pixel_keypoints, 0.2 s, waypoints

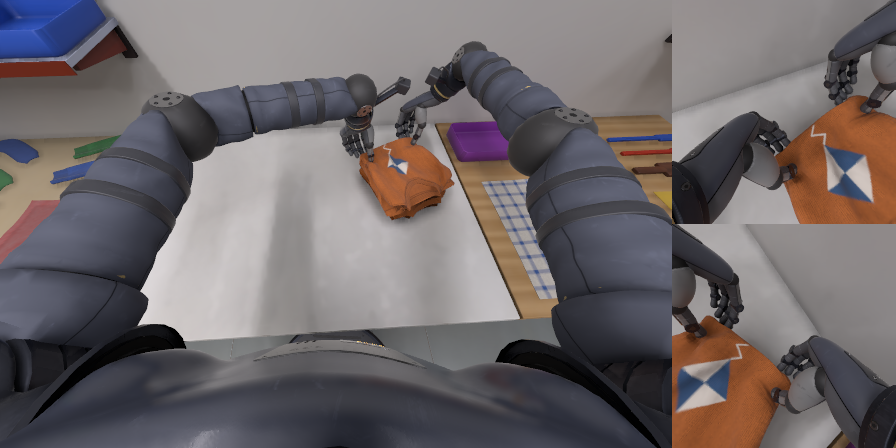R 217 -260 682, -3 78 62, -63 -50 60, 26, tips 14 25 124, 21 65 125, 4 67 125, -12 65 121, -27 67 110. L 92 -203 648, 32 63 71, 25 67 -70, 27, tips 15 -25 124, 21 -66 125, 4 -66 125, -13 -66 122, -28 -68 109. Camera 544, 0 -51 -86

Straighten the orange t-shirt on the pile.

R580302495577374492562365500t501499500i500504500m500503500r500505500l500505500 L520332494534399491527386500t500502500i500496500m500495500r500495500l500495500
